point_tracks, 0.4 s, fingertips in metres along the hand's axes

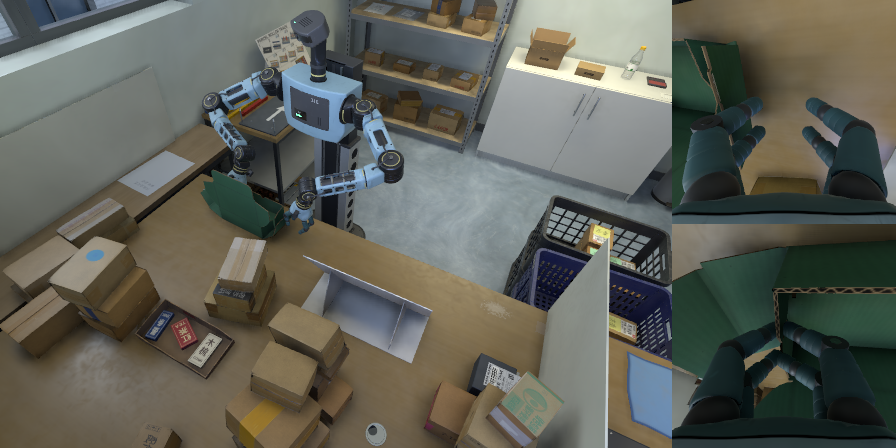R -459 -114 1660, -37 81 46, 80 53 -28, 0, tips 18 -8 131, 19 5 130, -19 -2 124, -19 -9 132. L -155 2 1508, -25 57 78, 81 56 -15, 44, tips 18 30 131, 19 -30 131, -19 -30 131, -19 30 131. Base. Camera 1186, 3 -70 -72
0: (237.7, 173.4, 1.606)
1: (229.1, 195.9, 1.663)
2: (232.4, 198.2, 1.658)
3 thumb: (0.018, -0.008, 0.131)
4 index: (0.019, 0.005, 0.130)
5 middle: (-0.019, -0.002, 0.124)
6 ring: (-0.019, -0.009, 0.132)
10: (301.7, 205.4, 1.414)
11: (302.6, 228.0, 1.503)
12: (289.9, 219.1, 1.513)
13 thumb: (0.018, 0.030, 0.131)
14 index: (0.019, -0.030, 0.131)
15 middle: (-0.019, -0.030, 0.131)
16 ring: (-0.019, 0.030, 0.131)
base: (0.000, 0.000, 0.000)

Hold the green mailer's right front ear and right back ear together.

0: (237.2, 175.5, 1.612)
1: (229.0, 197.9, 1.671)
2: (232.3, 200.2, 1.665)
3 thumb: (0.019, 0.010, 0.121)
4 index: (0.019, -0.021, 0.113)
5 middle: (-0.019, -0.017, 0.116)
6 ring: (-0.019, 0.020, 0.114)
10: (291.4, 199.7, 1.425)
11: (292.8, 223.6, 1.512)
12: (278.3, 213.3, 1.521)
13 thumb: (0.018, 0.035, 0.131)
14 index: (0.019, -0.035, 0.131)
15 middle: (-0.019, -0.035, 0.131)
16 ring: (-0.019, 0.035, 0.131)
